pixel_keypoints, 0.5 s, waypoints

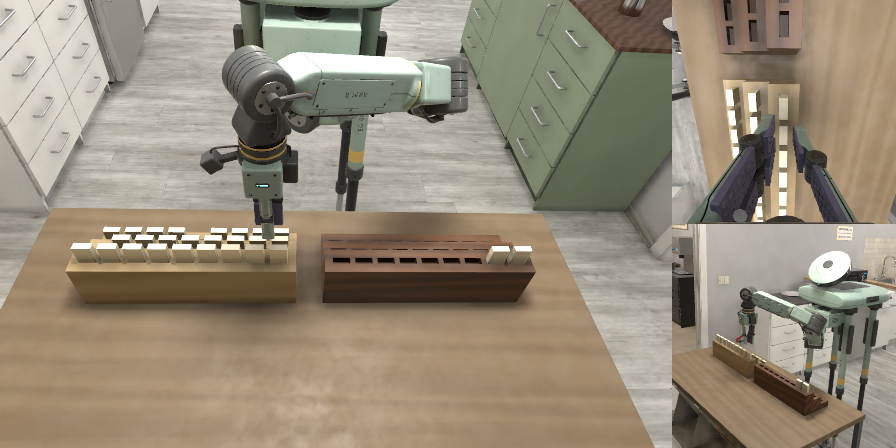R -107 -2 724, -6 67 74, 5 74 -67, 18. Base. Camera 742, 7 -67 -74

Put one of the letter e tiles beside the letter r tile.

R383433527394501523390528524 B500500500
